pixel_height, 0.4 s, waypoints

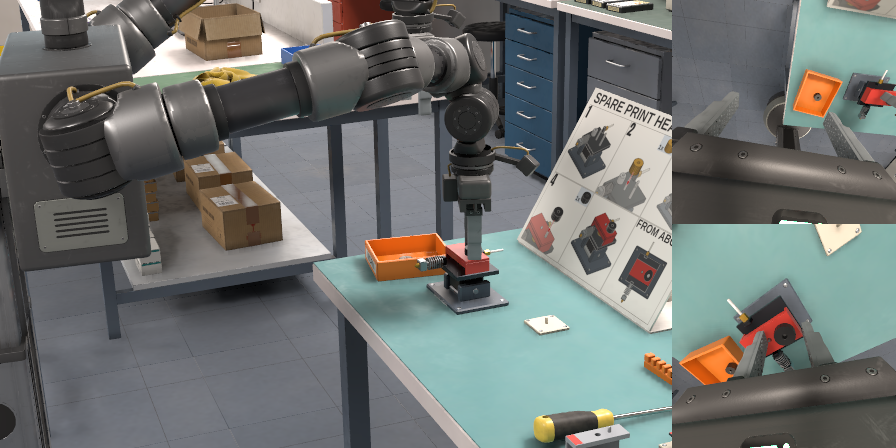R 184 617 1620, 0 100 0, -4 0 -100, 45. L 117 452 1908, 0 100 0, 21 0 -98, 110. Camera 712, -2 33 94, 100 5 0

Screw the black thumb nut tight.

R472224129
